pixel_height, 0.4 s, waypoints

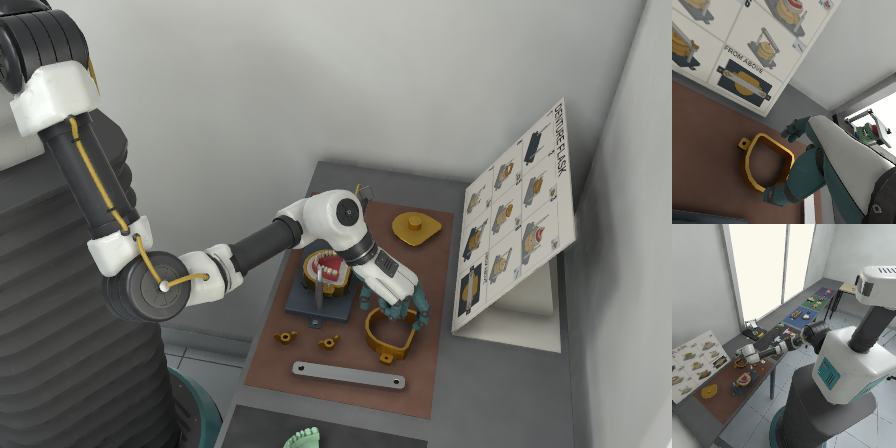R 130 935 833, 2 100 -1, 93 -2 -38, 81, tips 15 -1 124, 24 94 126, 6 95 126, -10 40 66, -21 39 59. Base. Camera 999, 2 66 75, 100 -4 0

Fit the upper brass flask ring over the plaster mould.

R391311060500499500515t500489499i500512499m500511500r500500500l500500500 B500500500
